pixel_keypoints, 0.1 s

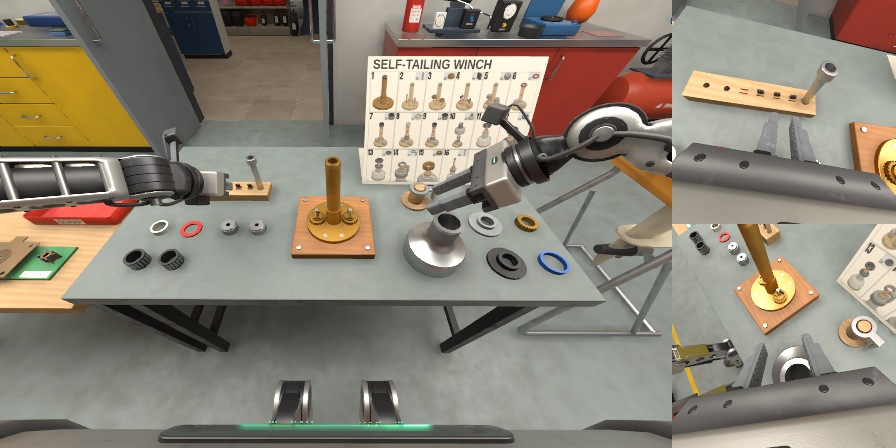R 193 -49 425, -58 28 76, 43 -69 58, 49. L -280 -95 555, 5 -11 99, 100 6 -5, 17. Base. Head 0 50. Camera 470, 0 -64 -77

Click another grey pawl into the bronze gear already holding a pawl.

R674416502 L346432552385436542372436539 B500500500
